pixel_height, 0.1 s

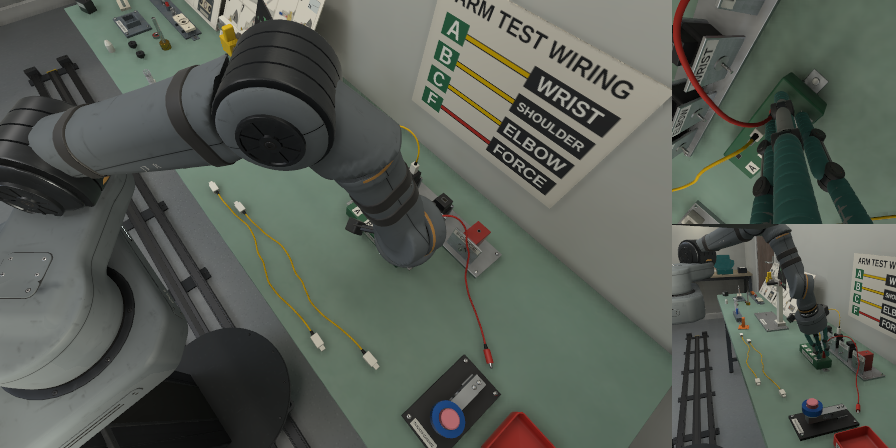R 153 647 317, 19 91 38, 48 25 -84, 24. Base. Camera 706, 1 87 49, 100 -1 0

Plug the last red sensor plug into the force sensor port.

R402241062500500500500 B500500500
